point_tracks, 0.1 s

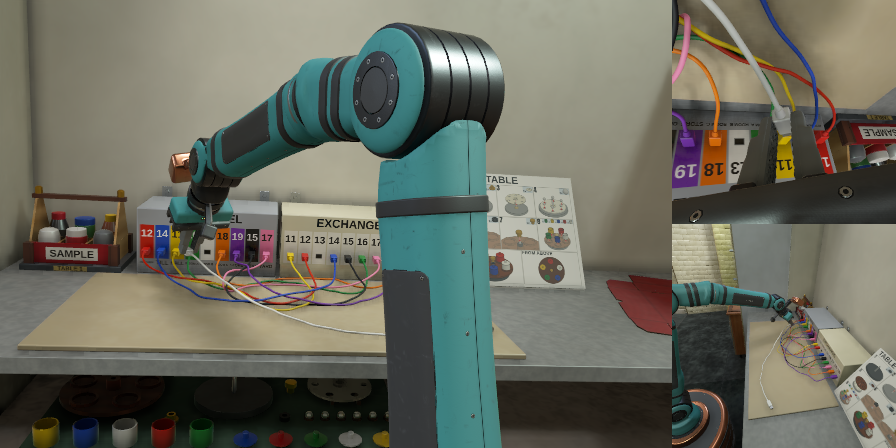R -295 45 1146, -39 68 62, -82 5 -57, 14. Camera 381, 6 -98 -19
0: (202.5, 203.2, 1.072)
1: (196.2, 244.8, 1.156)
2: (179.9, 246.1, 1.137)

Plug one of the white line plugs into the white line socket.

0: (204.5, 202.4, 1.110)
1: (202.0, 242.9, 1.195)
2: (192.2, 243.1, 1.187)
